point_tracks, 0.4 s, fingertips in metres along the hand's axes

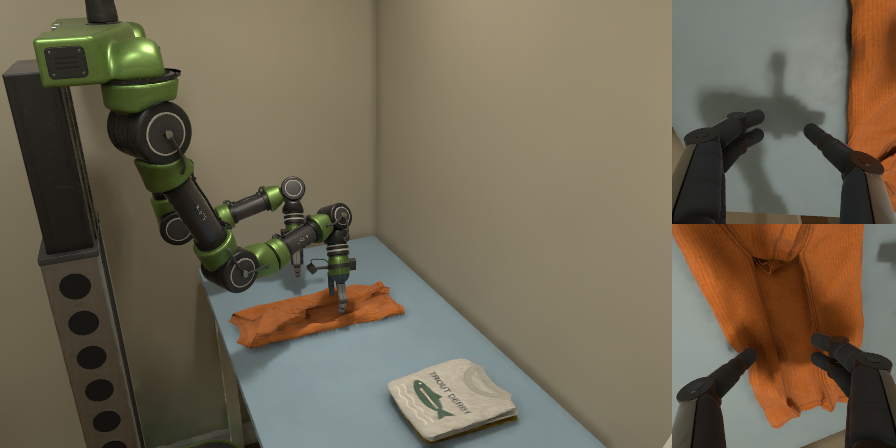R 7 208 1633, 0 83 56, -19 -55 81, 59, tips 0 -38 146, 12 37 147, -12 37 147. L -118 128 1799, 3 85 52, 8 52 -85, 43, tips 0 31 146, 12 -29 147, -12 -30 147. Base. Camera 1693, -3 -92 -39
0: (337.8, 263.8, 1.567)
1: (340.5, 307.5, 1.601)
2: (334.9, 289.0, 1.665)
3 thumb: (0.000, -0.038, 0.146)
4 index: (0.012, 0.037, 0.147)
5 middle: (-0.012, 0.037, 0.147)
10: (294.0, 231.9, 1.737)
11: (296.8, 271.1, 1.773)
12: (296.3, 259.1, 1.826)
13 thumb: (0.000, 0.031, 0.146)
14 index: (0.012, -0.029, 0.147)
15 middle: (-0.012, -0.030, 0.147)
base: (0.000, 0.000, 0.000)

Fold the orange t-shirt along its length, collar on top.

0: (341.6, 262.6, 1.566)
1: (345.2, 306.1, 1.601)
2: (337.7, 288.6, 1.663)
3 thumb: (0.000, -0.037, 0.146)
4 index: (0.012, 0.036, 0.147)
10: (293.9, 231.2, 1.738)
11: (299.8, 269.6, 1.777)
12: (302.0, 256.9, 1.830)
13 thumb: (0.000, 0.030, 0.146)
14 index: (0.012, -0.030, 0.147)
15 middle: (-0.012, -0.030, 0.146)
